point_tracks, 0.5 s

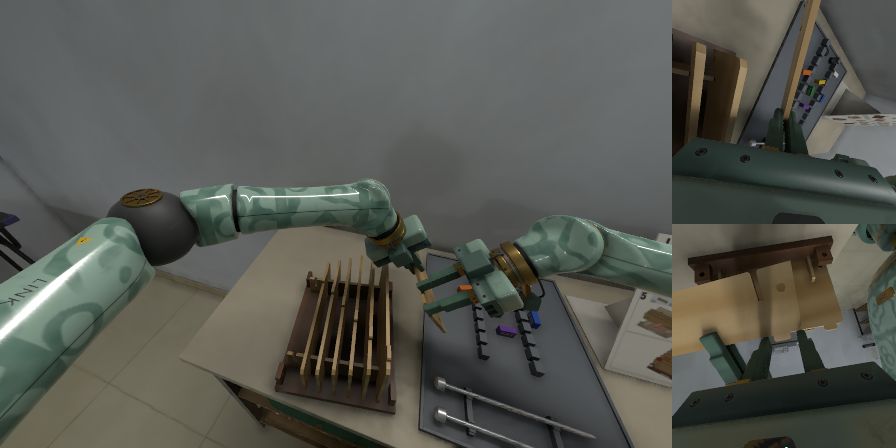R 163 128 414, -78 48 41, -2 63 -78, 36. L 171 91 498, 58 59 55, 81 -44 -38, 5. Base. Head 0 39. Camera 1340, 0 -78 -63
0: (499.2, 268.3, 0.365)
1: (422.9, 282.4, 0.435)
2: (432.0, 310.0, 0.392)
10: (389.3, 233.6, 0.431)
11: (420.6, 263.4, 0.493)
12: (409.5, 267.8, 0.502)
base: (0.000, 0.000, 0.000)
head: (0.002, 0.681)

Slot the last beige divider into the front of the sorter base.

0: (521.3, 259.9, 0.352)
1: (439.1, 276.1, 0.423)
2: (450.4, 303.8, 0.379)
10: (389.5, 233.7, 0.431)
11: (419.7, 263.9, 0.493)
12: (410.7, 267.5, 0.501)
